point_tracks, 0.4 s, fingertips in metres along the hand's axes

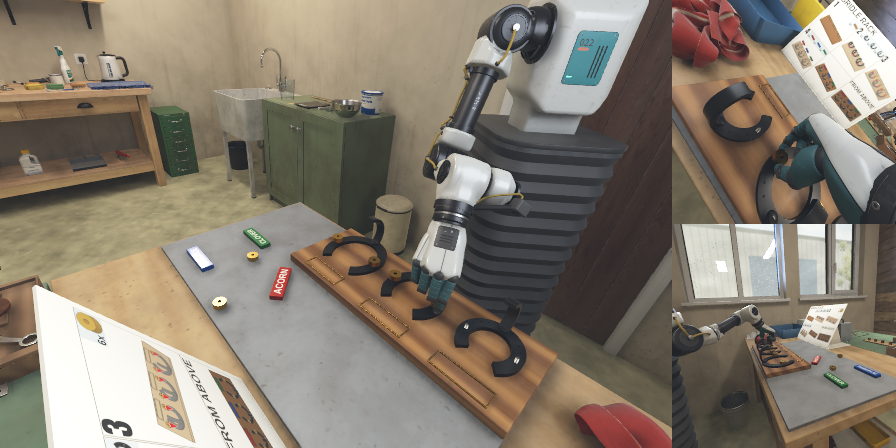R 183 137 571, -4 87 50, -41 44 -80, 9, tips 11 31 124, 16 64 126, 6 45 70, -10 41 63, -22 41 56. Base. Camera 447, 5 -87 -50
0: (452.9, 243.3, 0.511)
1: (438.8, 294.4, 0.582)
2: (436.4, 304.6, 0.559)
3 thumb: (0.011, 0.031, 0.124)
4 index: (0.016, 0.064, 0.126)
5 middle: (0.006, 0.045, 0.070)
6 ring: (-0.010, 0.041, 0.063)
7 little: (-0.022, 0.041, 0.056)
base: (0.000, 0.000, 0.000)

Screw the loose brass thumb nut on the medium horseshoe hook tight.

0: (453.0, 243.0, 0.511)
1: (439.1, 293.1, 0.585)
2: (436.2, 305.4, 0.557)
3 thumb: (0.015, 0.026, 0.124)
4 index: (0.015, 0.069, 0.126)
5 middle: (0.006, 0.045, 0.069)
